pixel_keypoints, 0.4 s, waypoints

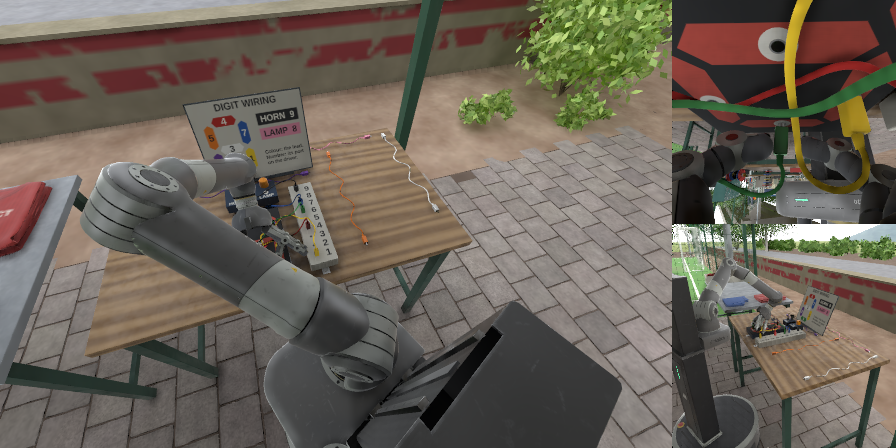R -216 119 786, 22 96 18, 96 -24 12, 23, tips 0 -23 158, 30 124 157, 0 24 161, -30 124 157. Base. Head -40 53. Camera 1560, 0 -60 -80

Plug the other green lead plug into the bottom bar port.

R416497483421557484433553483t500500500i500501500m500496500r500500500 B500500500
